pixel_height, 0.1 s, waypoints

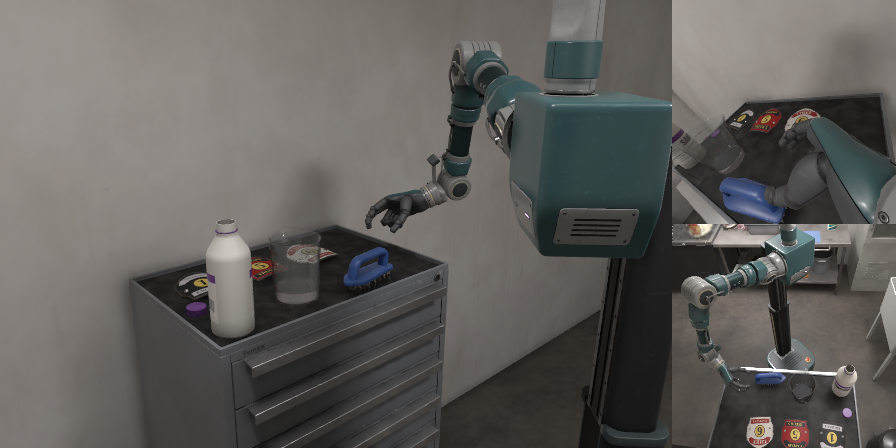R 113 435 1371, -55 54 -64, -76 0 65, 61, tips 15 9 125, 23 83 126, 6 87 125, -10 40 66, -22 39 60. Camera 557, 0 30 95, 100 1 0

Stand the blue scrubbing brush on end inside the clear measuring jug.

R385226121500499500487t500508500i500496500m500492500r500500500l500500500
